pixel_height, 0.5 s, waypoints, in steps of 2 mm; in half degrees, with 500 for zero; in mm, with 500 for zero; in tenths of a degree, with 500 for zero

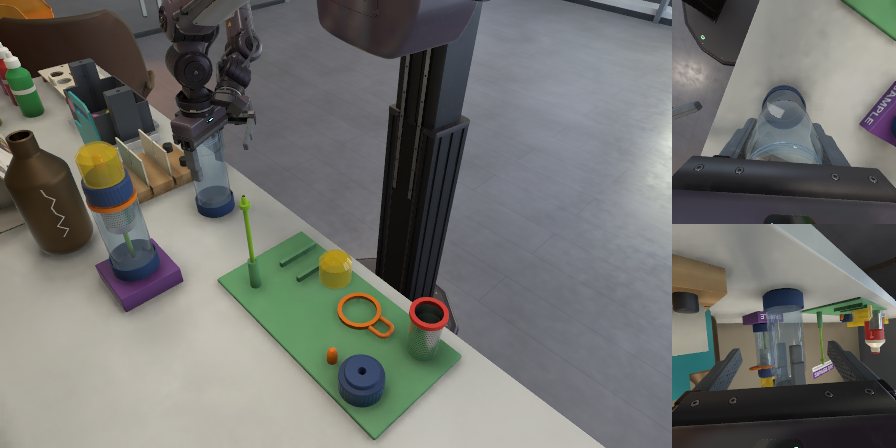R -251 550 921, -5 34 -94, 100 0 -5, 110. L -253 544 820, 0 100 0, -41 0 -91, 69. Base. Camera 1454, 1 65 76, 100 -1 0

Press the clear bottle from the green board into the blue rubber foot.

R218141453500500500500 L208164455500500500522 B500500500
